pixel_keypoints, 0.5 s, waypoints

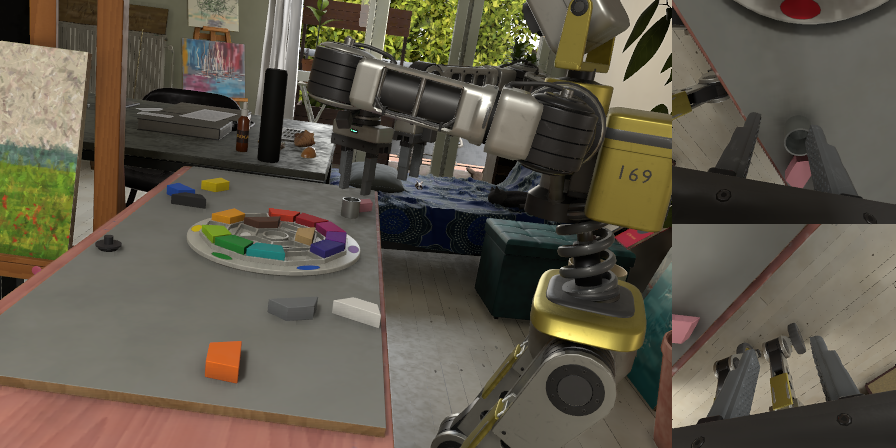R 160 -112 1435, -13 95 28, 54 -17 83, 48. L 37 -74 1255, -12 95 28, -75 -27 61, 43. Base. Camera 1266, 12 -95 -29

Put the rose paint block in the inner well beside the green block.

R595340539579420540592415538 L535355572517435573536446569 B500500500
